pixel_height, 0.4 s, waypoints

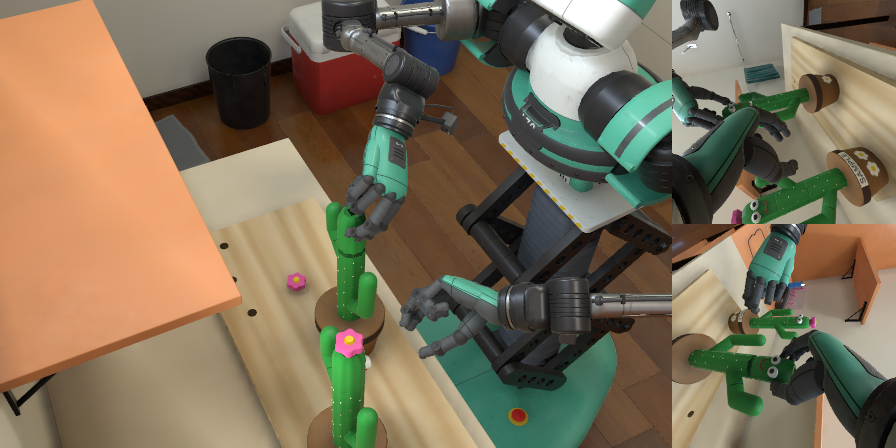R 26 835 788, -62 76 -20, 27 -3 -96, 35, tips 16 24 124, 21 75 126, 3 73 126, -9 40 66, -21 39 60. L 119 934 653, -77 55 -31, 36 -2 -93, 38, tips 15 -20 125, 24 -73 125, 6 -73 125, -10 -40 66, -21 -39 59. Base. Camera 1152, 0 73 68, 100 0 0

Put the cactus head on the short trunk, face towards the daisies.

R353222309502500500486t501516496i500487498m500498499r500500500l500500501 L418334218500501500501t500501500i500500500m500500500r500500500l499500500 B500499501
